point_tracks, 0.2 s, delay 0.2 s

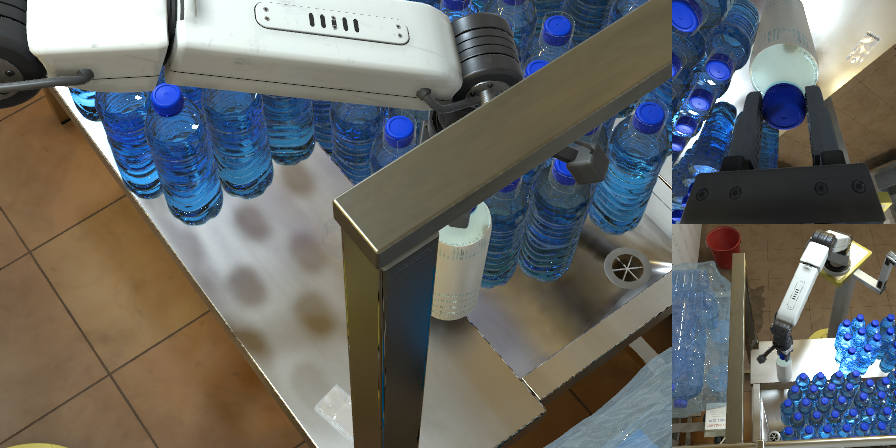R 110 -24 982, 3 49 87, -17 86 -48, 30. Camera 1075, -3 -49 -87
0: (472.0, 117.1, 0.877)
1: (464.1, 171.5, 0.994)
2: (457.6, 220.1, 0.970)

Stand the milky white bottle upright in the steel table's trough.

0: (535.9, 112.7, 0.890)
1: (520.2, 180.9, 0.999)
2: (518.2, 200.0, 0.990)
